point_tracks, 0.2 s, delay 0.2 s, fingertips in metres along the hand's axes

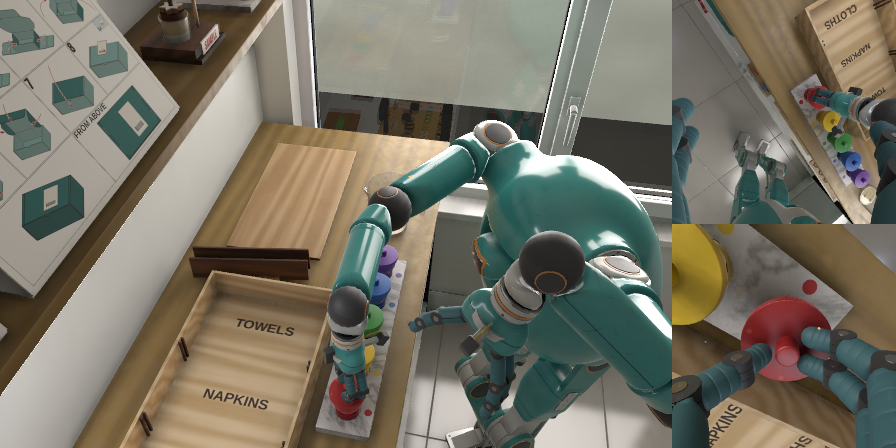R 21 321 1238, 0 75 66, 41 60 -69, 20, tips 0 -18 143, 12 21 145, -12 17 145. L 164 195 867, -34 65 68, -64 -69 33, 126, tips 0 75 145, 12 -74 147, -12 -74 147. Base. Camera 1170, -3 -74 -67
0: (346.3, 346.6, 1.160)
1: (341.5, 376.7, 1.252)
2: (349.9, 392.2, 1.225)
3 thumb: (0.000, -0.018, 0.143)
4 index: (0.012, 0.021, 0.145)
5 middle: (-0.012, 0.017, 0.145)
10: (498.1, 316.2, 0.785)
11: (417.2, 323.9, 0.892)
12: (491.2, 404.5, 0.843)
13 thumb: (0.000, 0.075, 0.145)
14 index: (0.012, -0.074, 0.147)
15 middle: (-0.012, -0.074, 0.147)
base: (0.000, 0.000, 0.000)

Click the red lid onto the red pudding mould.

0: (351.3, 315.9, 1.122)
1: (342.6, 344.4, 1.224)
2: (357.6, 370.5, 1.177)
3 thumb: (0.000, -0.033, 0.146)
4 index: (0.012, 0.032, 0.147)
5 middle: (-0.012, 0.031, 0.147)
10: (498.5, 315.6, 0.784)
11: (417.4, 323.3, 0.890)
12: (491.3, 404.0, 0.842)
